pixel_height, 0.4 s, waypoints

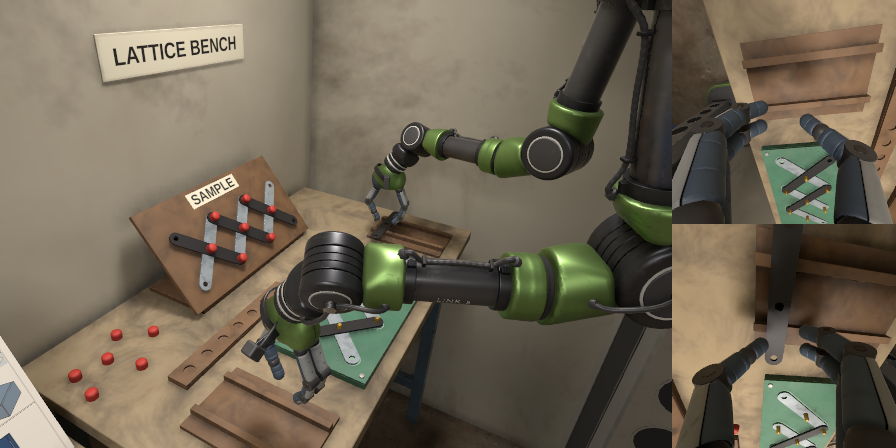R 167 560 1101, 4 100 -2, 96 -4 -26, 34, tips 0 -26 146, 12 25 146, -12 25 147. L -41 517 472, 1 100 0, -77 1 64, 35, tips 0 26 145, 12 -26 147, -12 -26 146. Base. Camera 613, 2 47 88, 100 -5 0

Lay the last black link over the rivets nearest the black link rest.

R387213043501525500501t500500500i500500500m500500500 L290379096500500500499t500500500i500500500m500500500 B500500500
